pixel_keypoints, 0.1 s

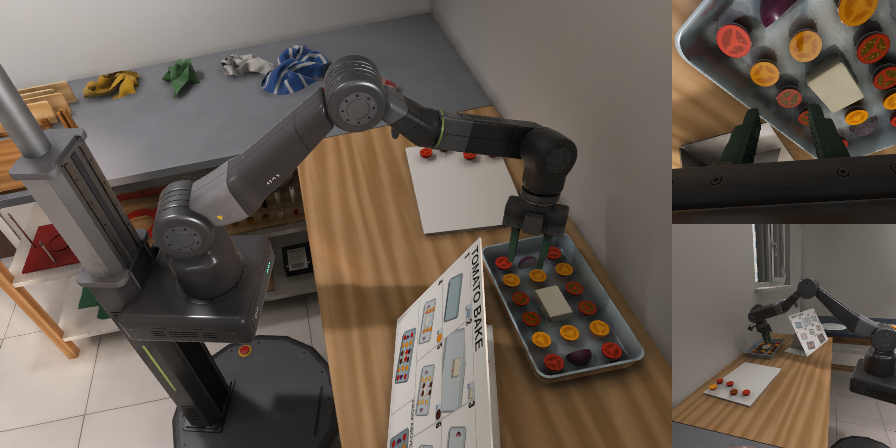R 381 69 1048, -1 88 48, 90 21 -37, 44. Base. Camera 938, -13 -70 -71

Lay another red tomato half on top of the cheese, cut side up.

R690444531663515534696526535 B500500500
